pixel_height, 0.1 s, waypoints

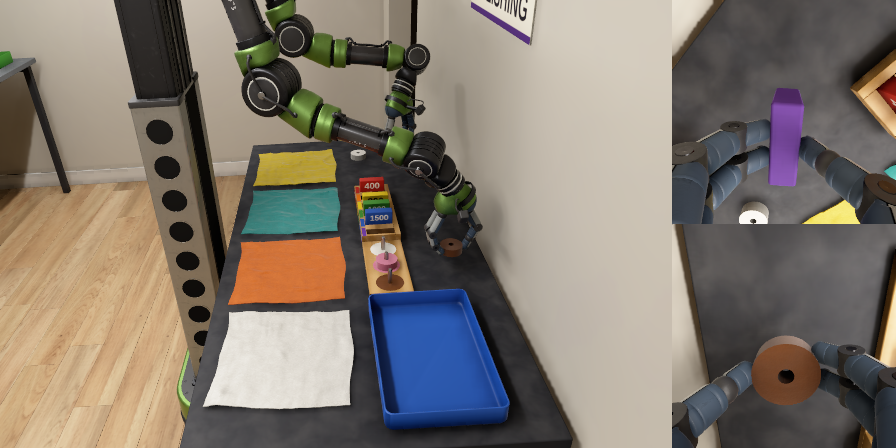R 230 675 1042, 0 100 0, -99 0 -13, 41, tips 0 -29 145, 12 28 147, -12 30 147. L 157 614 1509, 2 100 2, -74 3 -67, 17, tips 0 18 145, 12 -17 146, -12 -16 147. Base. Camera 737, -2 50 86, 100 5 0

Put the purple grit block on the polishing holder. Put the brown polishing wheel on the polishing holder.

R438238088502500501486t500512498i500490498m500489497 L394150138498471502486t500488496i500509497m500511496 B501500500
